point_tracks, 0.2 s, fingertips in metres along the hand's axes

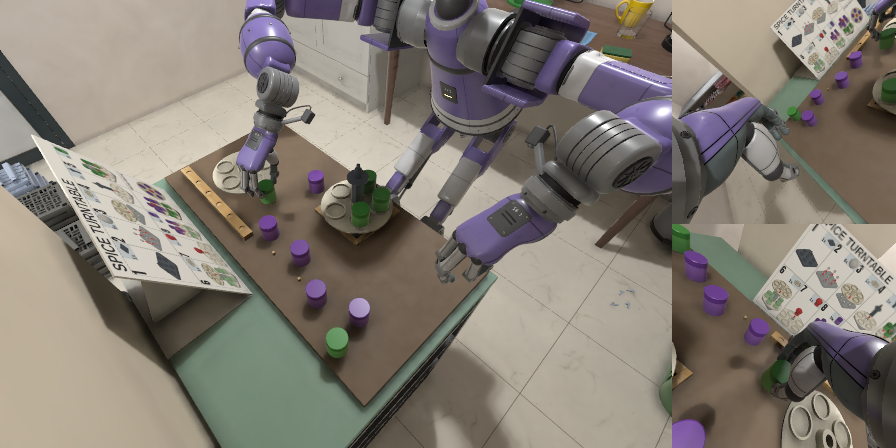R -167 -90 809, 3 62 78, -60 64 -48, 34, tips 15 22 124, 24 71 126, 6 71 125, -10 40 63. L 197 62 514, 3 62 79, 94 -29 19, 50, tips 15 -14 124, 24 -79 125, 7 -79 125, -10 -40 66. Base. Camera 652, -3 -62 -79
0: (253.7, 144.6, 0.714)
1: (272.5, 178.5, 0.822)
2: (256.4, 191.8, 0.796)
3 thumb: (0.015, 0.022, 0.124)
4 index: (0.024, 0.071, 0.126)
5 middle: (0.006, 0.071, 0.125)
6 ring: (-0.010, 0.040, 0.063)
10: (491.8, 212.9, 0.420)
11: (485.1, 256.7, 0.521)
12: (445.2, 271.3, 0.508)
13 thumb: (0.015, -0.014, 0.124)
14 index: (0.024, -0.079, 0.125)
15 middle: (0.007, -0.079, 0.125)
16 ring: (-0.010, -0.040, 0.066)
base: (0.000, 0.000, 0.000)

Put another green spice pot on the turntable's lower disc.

0: (258.6, 129.2, 0.686)
1: (275.2, 168.2, 0.789)
2: (263.3, 177.9, 0.771)
3 thumb: (0.016, 0.030, 0.123)
4 index: (0.023, 0.065, 0.125)
5 middle: (0.007, 0.067, 0.124)
6 ring: (-0.010, 0.040, 0.061)
10: (492.0, 212.8, 0.420)
11: (485.2, 256.6, 0.521)
12: (445.4, 271.2, 0.508)
14 index: (0.024, -0.078, 0.125)
16 ring: (-0.010, -0.041, 0.065)
